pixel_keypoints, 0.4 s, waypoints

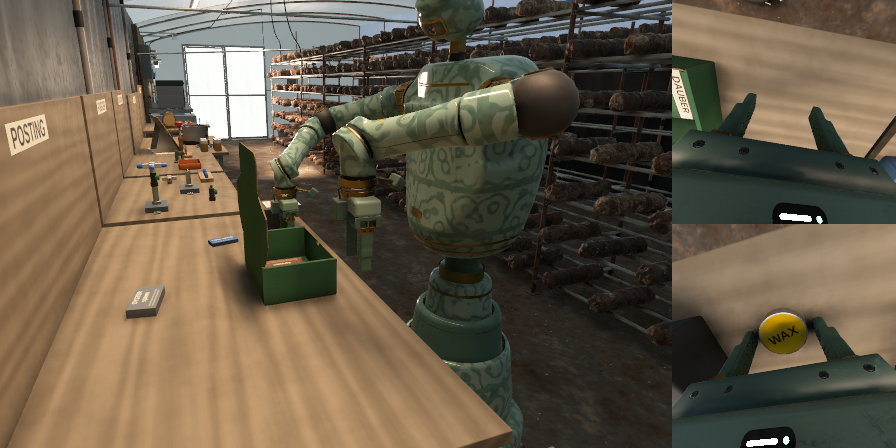R -149 35 1367, 0 95 32, 35 30 -89, 75. L 41 61 827, 1 95 30, 27 29 -92, 71. Base. Camera 457, 0 -95 -30

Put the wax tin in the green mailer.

R449459500447508497455522503 L521454500 B500500500
